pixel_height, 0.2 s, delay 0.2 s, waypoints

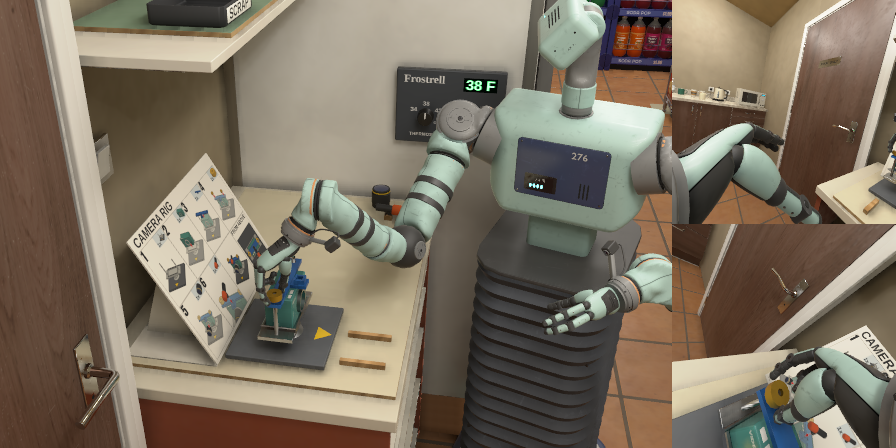R -123 793 1186, 0 100 0, -94 0 -33, 12, tips -2 23 105, 28 57 105, 5 38 60. L 368 769 1078, -87 45 19, 33 25 91, 81, tips 13 10 103, 18 -89 104, 3 -89 105. Base. Camera 952, 0 48 88, 100 1 0

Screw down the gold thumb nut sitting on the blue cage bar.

R273293160500501500488t508510501i494490498m500500499 L550315183 B500500500
